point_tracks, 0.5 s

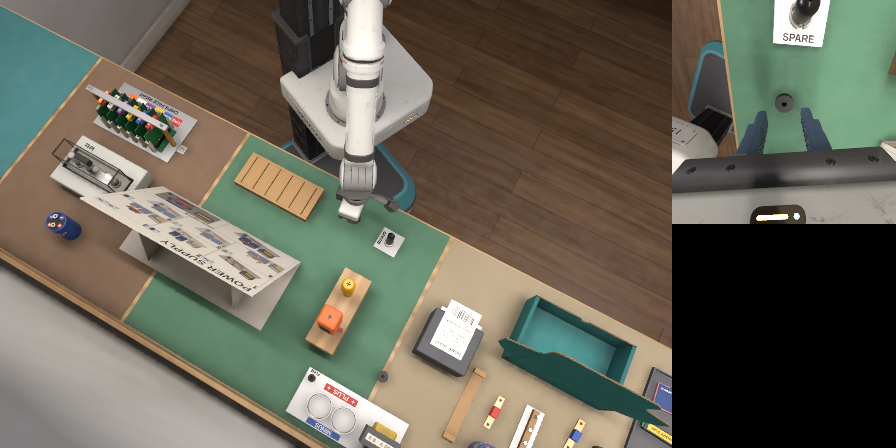R 48 -32 1274, 1 32 95, -37 88 -29, 39. Base. Camera 2080, 0 -31 -95
0: (355.7, 192.1, 1.160)
1: (358.5, 199.9, 1.283)
2: (350.0, 220.7, 1.266)
base: (0.000, 0.000, 0.000)

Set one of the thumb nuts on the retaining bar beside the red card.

0: (356.5, 199.3, 1.199)
1: (358.7, 206.2, 1.322)
2: (350.5, 226.5, 1.304)
